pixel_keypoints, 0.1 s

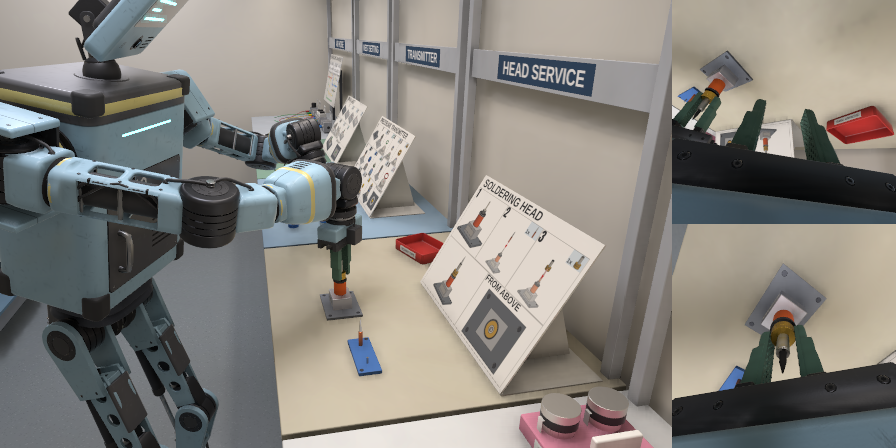R 11 105 1131, 2 93 36, 52 -32 79, 25. L -13 -32 1296, 33 94 0, 56 -19 80, 41. Base. Camera 592, -3 -93 -36

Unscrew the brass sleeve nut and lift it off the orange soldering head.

R503495502503575504504564501 L478413500 B500500500
